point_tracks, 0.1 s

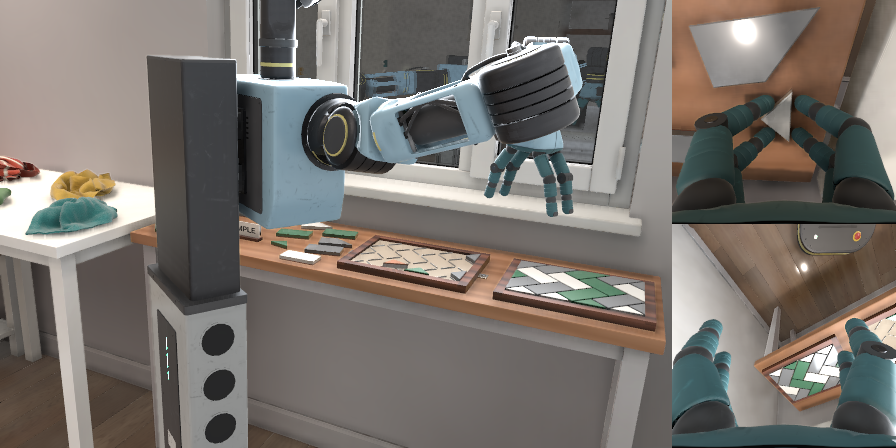R 315 -43 997, -3 96 28, -53 -25 81, 112, tips 19 -66 131, 19 66 131, -19 66 131, -19 -66 131. L -406 -47 1858, -3 96 28, -92 -13 36, 18, tips 19 17 130, 19 -17 130, -19 -17 130, -19 16 130. Base. Camera 506, 3 -96 -28
0: (535.1, 123.7, 0.964)
1: (559.2, 206.1, 0.944)
2: (496.3, 188.5, 1.051)
3: (0.019, -0.066, 0.131)
4: (0.019, 0.066, 0.131)
5: (-0.019, 0.066, 0.131)
6: (-0.019, -0.066, 0.131)
10: (201.6, 169.2, 1.824)
11: (197.8, 206.9, 1.865)
12: (208.2, 208.4, 1.852)
13: (0.019, 0.017, 0.130)
14: (0.019, -0.017, 0.130)
15: (-0.019, -0.017, 0.130)
16: (-0.019, 0.016, 0.130)
base: (0.000, 0.000, 0.000)

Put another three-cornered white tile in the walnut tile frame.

0: (535.1, 123.6, 0.964)
1: (559.2, 206.0, 0.944)
2: (496.3, 188.4, 1.051)
10: (201.6, 169.3, 1.824)
11: (197.5, 206.9, 1.865)
12: (208.5, 208.5, 1.851)
13: (0.019, 0.019, 0.131)
14: (0.019, -0.019, 0.131)
15: (-0.019, -0.019, 0.131)
16: (-0.019, 0.019, 0.132)
